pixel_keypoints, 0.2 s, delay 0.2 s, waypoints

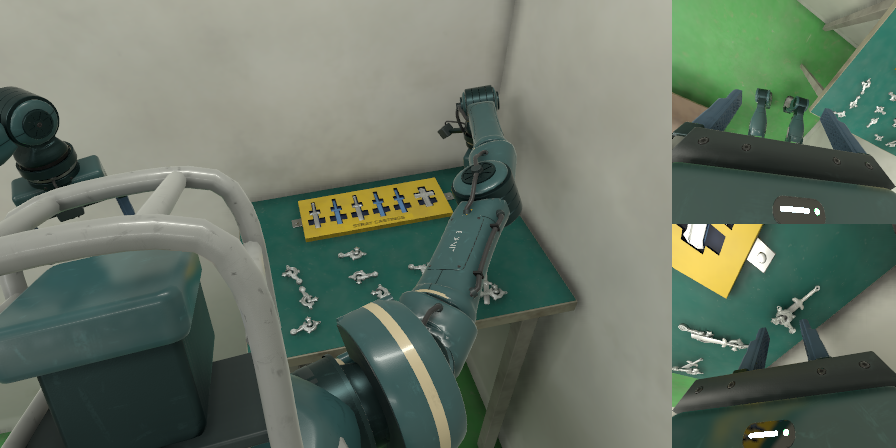R 323 -72 1103, 24 76 61, 46 -64 62, 44. L -359 23 753, 7 72 69, 89 -36 28, 110. Base. Camera 773, -7 -72 -69

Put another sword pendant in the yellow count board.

R648391505642473510650446510 L221426500 B500501499
